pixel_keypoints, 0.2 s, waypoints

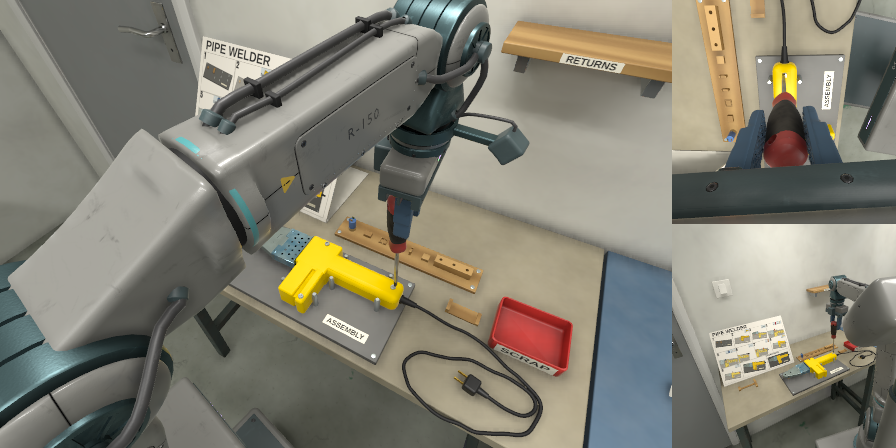R 94 -9 472, 5 66 75, -44 68 -58, 32. Camera 567, -3 -67 -74

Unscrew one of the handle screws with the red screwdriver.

R582382521561477511577509520
